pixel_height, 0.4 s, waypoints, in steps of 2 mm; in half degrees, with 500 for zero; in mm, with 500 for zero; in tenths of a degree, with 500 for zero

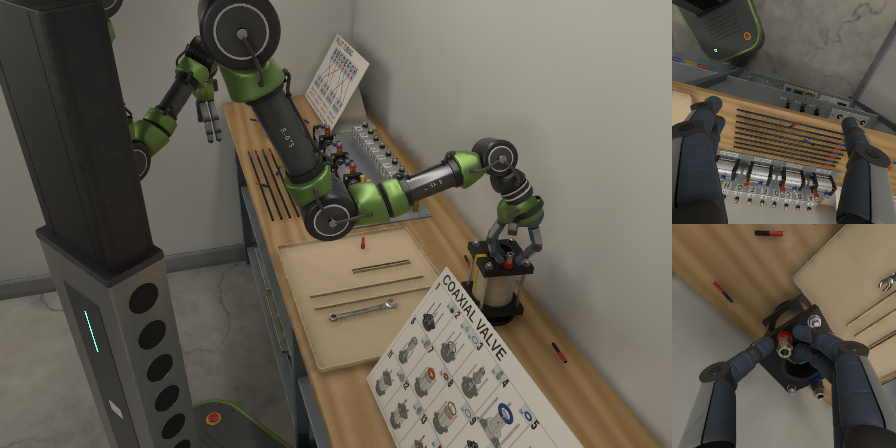R 378 725 977, 0 100 0, -94 0 35, 20, tips 0 -19 145, 12 18 146, -12 18 147. L -360 657 1492, 0 100 0, -44 0 90, 126, tips 0 75 145, 12 -74 147, -12 -74 147. Base. Camera 1780, 0 55 83, 100 -1 0

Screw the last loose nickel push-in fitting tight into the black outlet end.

R509255528500500500490t500505500i500496500m500495500 L206126561 B500500500
